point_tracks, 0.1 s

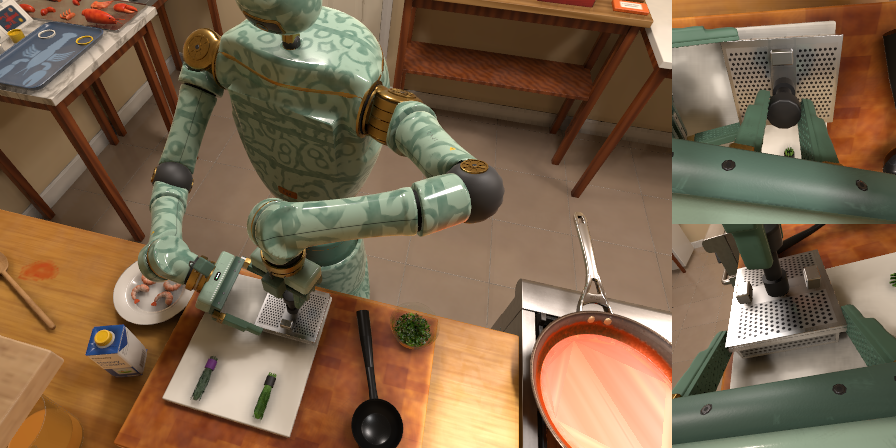R -135 155 811, 89 43 15, -26 76 -59, 103. L -82 132 758, 0 61 80, 85 42 -32, 28. Base. Camera 1740, 1 -61 -79
0: (208.1, 277.3, 0.792)
1: (276.6, 275.9, 0.847)
2: (253.8, 331.1, 0.775)
10: (283.9, 259.8, 0.662)
11: (300.8, 301.4, 0.750)
12: (279.5, 288.9, 0.765)
base: (0.000, 0.000, 0.000)

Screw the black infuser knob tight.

0: (208.2, 277.4, 0.792)
1: (275.8, 278.1, 0.844)
2: (254.8, 328.8, 0.778)
10: (284.5, 259.5, 0.662)
11: (305.4, 299.9, 0.752)
12: (274.8, 289.7, 0.763)
